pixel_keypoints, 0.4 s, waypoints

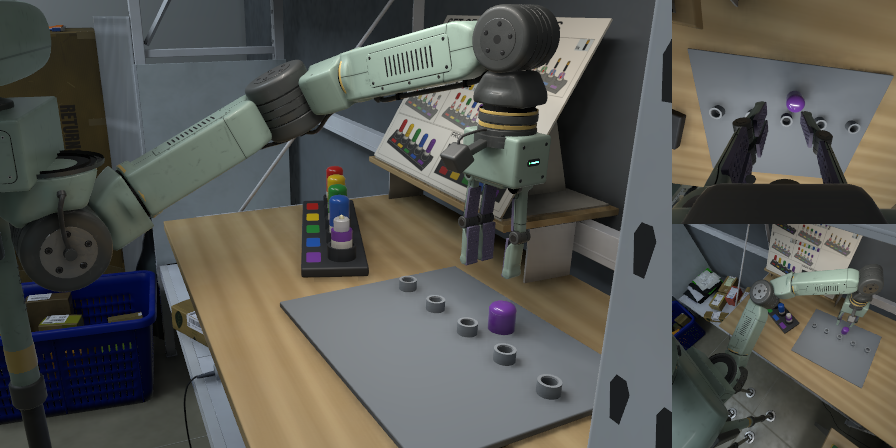R 187 36 738, -1 94 33, 52 29 -80, 43. Base. Camera 376, -1 -94 -33

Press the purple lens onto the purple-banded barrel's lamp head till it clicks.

R677438494650572491686599495 B500500500
